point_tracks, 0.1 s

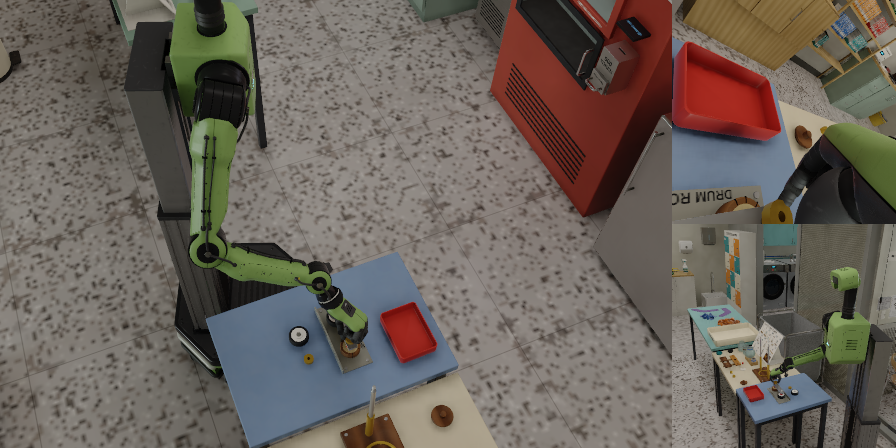R 37 302 1979, -9 76 65, 94 28 -19, 9, tips 15 31 124, 15 68 125, 6 44 68, -10 41 60. Base. Camera 1882, 0 -57 -82
0: (353.8, 305.6, 1.901)
1: (343.6, 334.8, 1.981)
2: (354.0, 338.3, 1.976)
3: (0.015, 0.031, 0.124)
4: (0.015, 0.068, 0.125)
5: (0.006, 0.044, 0.068)
6: (-0.010, 0.041, 0.060)
base: (0.000, 0.000, 0.000)

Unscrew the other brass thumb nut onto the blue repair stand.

0: (352.4, 302.9, 1.907)
1: (345.2, 335.6, 1.979)
2: (352.5, 337.0, 1.977)
3: (0.016, 0.044, 0.120)
4: (0.017, 0.057, 0.123)
5: (0.006, 0.044, 0.065)
6: (-0.010, 0.042, 0.057)
